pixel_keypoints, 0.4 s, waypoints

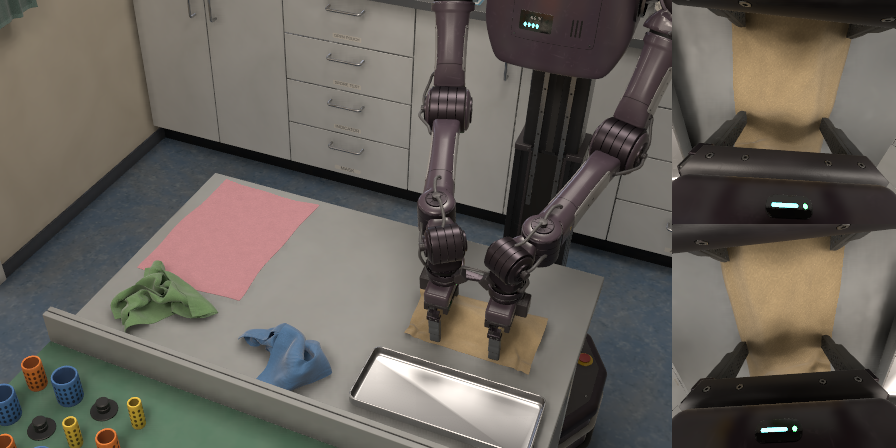R 214 175 1717, 9 67 74, -38 71 -60, 106. L 320 204 1678, 9 67 74, 38 -71 60, 106. Base. Camera 2069, -1 -78 -62

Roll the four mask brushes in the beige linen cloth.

R608570497617590498597666496 L667596497673613498655693497 B500500500
